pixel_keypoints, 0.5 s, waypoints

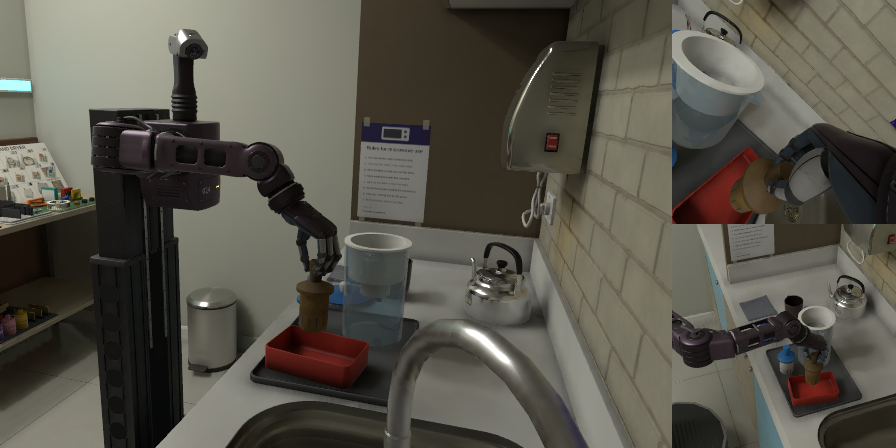R -33 74 903, -4 97 24, 97 10 -23, 17, tips 13 24 105, 19 53 106, 3 54 105, -10 46 103, -23 48 92. Camera 1360, 4 -97 -23

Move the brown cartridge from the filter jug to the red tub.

R483477505474576503486579507t501511497i499491497m500496498r500500500l500500500
